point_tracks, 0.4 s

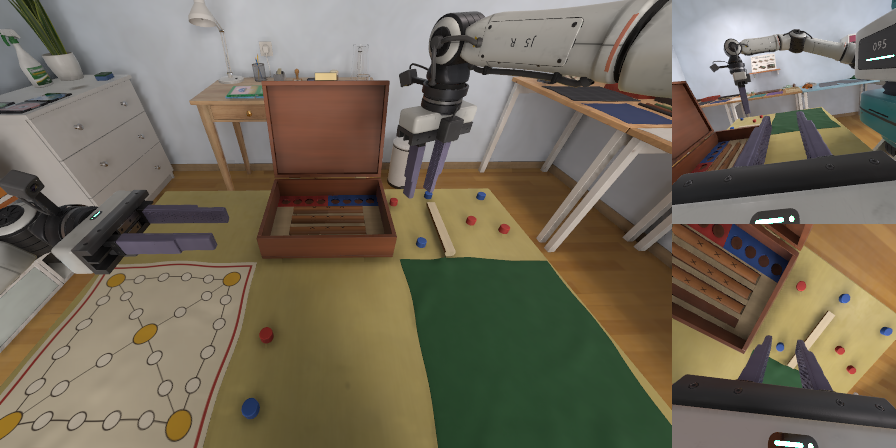R 178 -77 541, 1 73 68, 92 -28 28, 42. L -178 5 363, 100 -1 0, 1 67 -74, 45. Base. Head 0 42. Camera 432, 0 -74 -67
0: (432.3, 132.3, 0.459)
1: (406.3, 190.5, 0.533)
2: (430.0, 183.6, 0.550)
10: (127.8, 227.3, 0.363)
11: (202.8, 243.0, 0.339)
12: (219.0, 212.4, 0.387)
base: (0.000, 0.000, 0.000)
head: (-0.001, 0.731)

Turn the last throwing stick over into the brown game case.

0: (450.3, 131.3, 0.464)
1: (420.0, 187.1, 0.543)
2: (447.3, 184.8, 0.548)
